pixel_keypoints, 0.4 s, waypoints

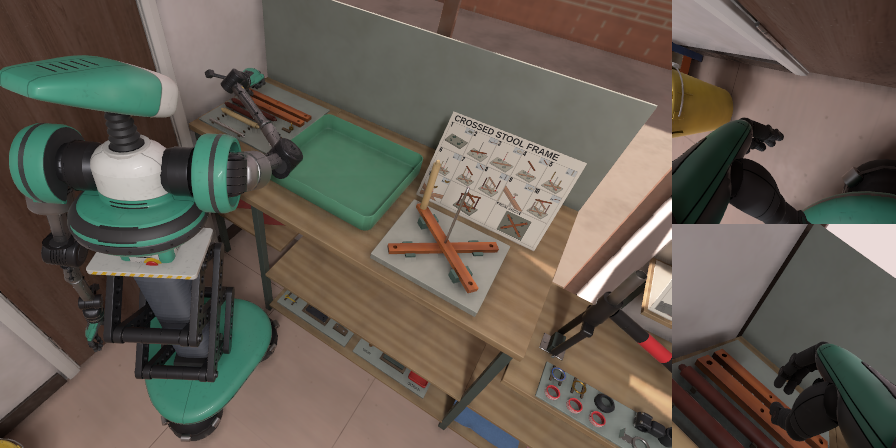R -320 -517 1544, 2 29 96, 32 -91 27, 16, tips 16 33 123, 23 65 124, 6 65 124, -10 40 64, -22 39 59. L -874 432 1563, 42 57 71, 83 -55 -5, 96, tips 15 12 123, 21 -106 124, 4 -106 125, -13 -107 122, -28 -104 102. Base. Camera 1829, 6 -66 -75

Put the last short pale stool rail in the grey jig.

R397281528399324516407313522t499493502i501503501m500503501r500500501l500500500 L251645500 B500500500
